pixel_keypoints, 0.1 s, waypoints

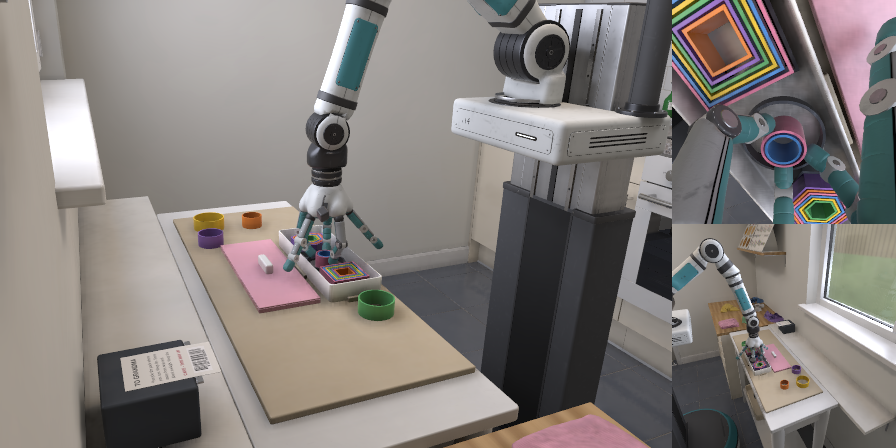R -21 60 1170, -2 94 34, -55 -29 78, 37, tips 0 -27 147, 105 -34 136, 16 21 147, -16 21 147, -109 -36 133. Base. Camera 496, 2 -94 -34

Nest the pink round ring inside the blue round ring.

R490458500494547504483537495t500503499i504499497m499498500r501497499l500500500 B500500500
